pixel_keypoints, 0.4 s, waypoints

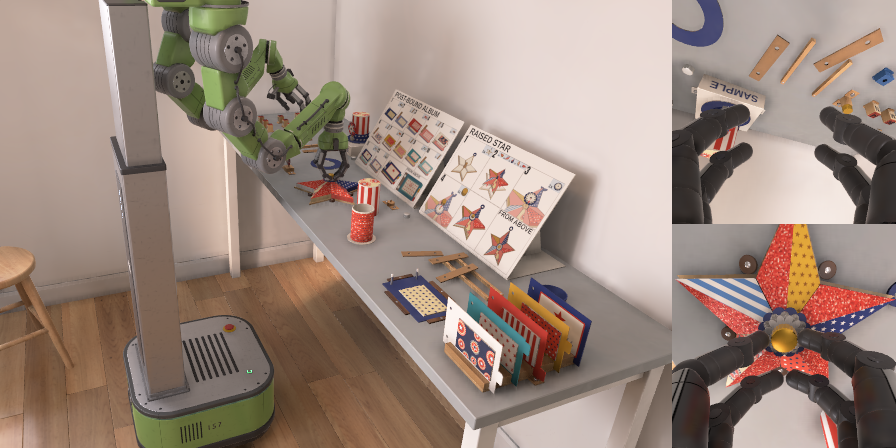R -14 -155 1882, -5 89 44, 98 -5 19, 22, tips 18 -19 147, 18 19 147, -18 9 143, -18 -9 144. L -144 -435 2175, 35 57 75, -78 -27 57, 56, tips 18 36 147, 18 -36 147, -18 -35 147, -18 36 147. Base. Camera 763, 4 -90 -44

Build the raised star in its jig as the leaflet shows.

R500370505495428496502421513t500498500i500501500m500510503r500490503 L447286500452320501469325498i500500500m500501500r500500500 B500500500
